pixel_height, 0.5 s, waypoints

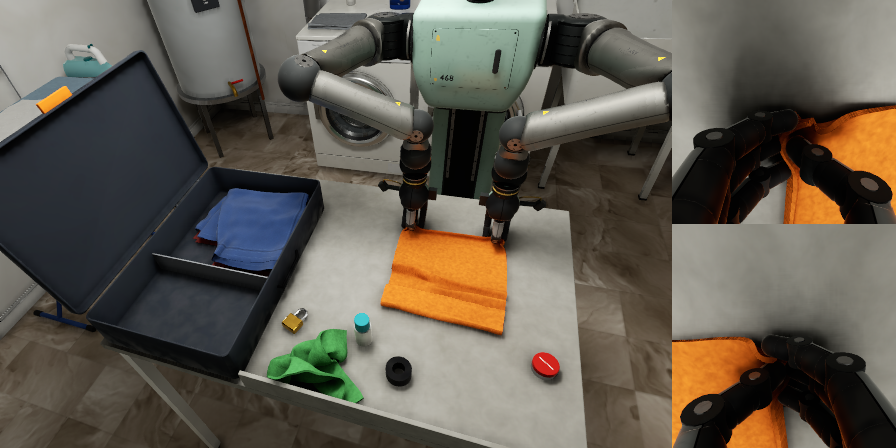R 126 835 826, -1 100 -3, 32 3 95, 0, tips 0 -8 144, 23 -6 143, 0 9 147, -23 0 145. L 332 834 760, -1 100 -3, -32 -3 -95, 1, tips 0 11 144, 23 1 144, 0 -8 148, -23 1 145. Base. Camera 853, -7 70 71, 99 10 0

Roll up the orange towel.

R412222024499500500500t500524486i500495497m500482492r500490495 L495233026499500500499t500475486i500507496m500519491r500510495 B500500500
